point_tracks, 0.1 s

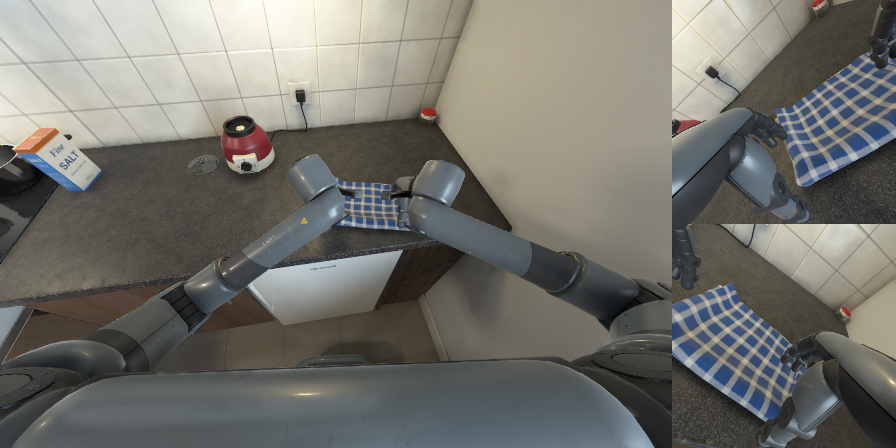R 175 -43 637, -1 60 80, 5 -80 60, 85, tips 17 -4 123, 28 97 124, 6 97 124, -17 97 121. L -24 -53 641, 0 59 80, -5 80 -59, 84, tips 16 4 124, 28 -97 125, 6 -98 125, -17 -97 121. Base. Head -2 55. Camera 1489, 0 -57 -82
0: (409.2, 174.6, 0.541)
1: (399.9, 222.6, 0.605)
2: (395.7, 194.0, 0.668)
3: (0.017, -0.004, 0.123)
4: (0.028, 0.097, 0.124)
5: (0.006, 0.097, 0.124)
6: (-0.017, 0.097, 0.121)
10: (325.0, 171.0, 0.545)
11: (325.2, 218.9, 0.610)
12: (327.9, 190.8, 0.672)
13: (0.016, 0.004, 0.124)
14: (0.028, -0.097, 0.125)
15: (0.006, -0.098, 0.125)
16: (-0.017, -0.097, 0.121)
base: (0.000, 0.000, 0.000)
head: (-0.033, 0.961)

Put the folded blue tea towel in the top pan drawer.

0: (413.3, 182.0, 0.551)
1: (403.6, 228.8, 0.614)
2: (399.6, 200.5, 0.678)
3: (0.017, -0.004, 0.124)
10: (333.1, 177.7, 0.557)
11: (332.1, 224.1, 0.622)
12: (334.7, 196.3, 0.684)
14: (0.028, -0.096, 0.124)
16: (-0.017, -0.096, 0.121)
